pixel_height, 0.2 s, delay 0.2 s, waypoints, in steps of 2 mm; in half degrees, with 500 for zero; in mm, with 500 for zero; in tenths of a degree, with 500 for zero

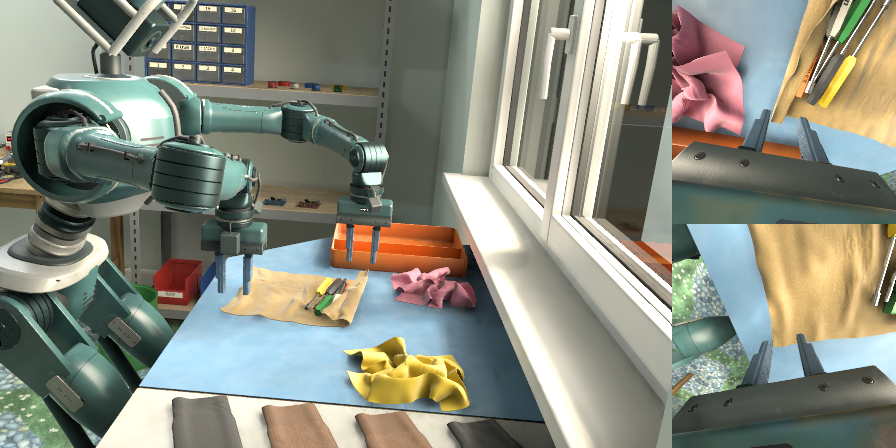R -161 455 1128, 1 100 1, 100 -1 -8, 35. L 79 439 1296, 0 100 0, -100 0 9, 38. Base. Camera 1242, 2 28 96, 100 -6 0

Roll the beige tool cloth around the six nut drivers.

R233286394 L364267388500499499500 B501500500
